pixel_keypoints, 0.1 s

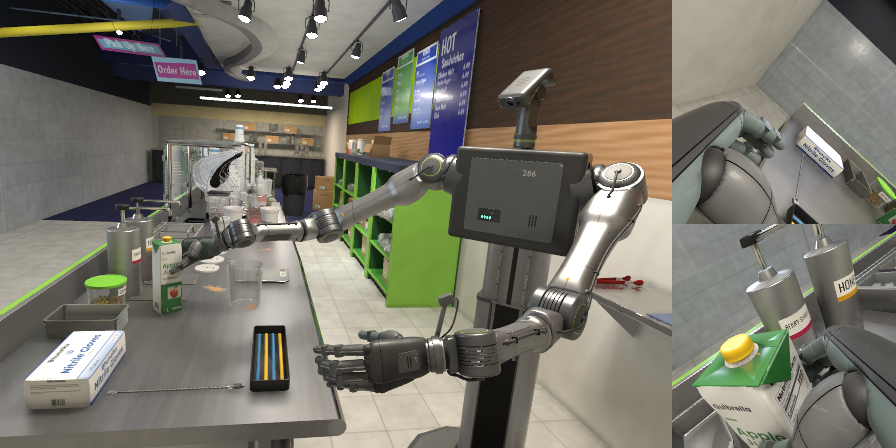R -524 133 1282, -62 63 -48, -71 -18 68, 61, tips 17 17 148, 24 96 149, 4 96 149, -15 96 145, -33 93 130. L 17 236 800, -70 7 71, 70 -9 71, 105, tips 18 6 148, 25 -117 149, 5 -117 150, -15 -117 145, -33 -118 125. Camera 559, 6 -98 -19

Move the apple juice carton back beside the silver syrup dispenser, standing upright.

R363527501338567504329559497t505534493i500481498m501489498r501496499l500500500 L556692500527664497485691503t500500500i500500500m500500500r500500500l499500500
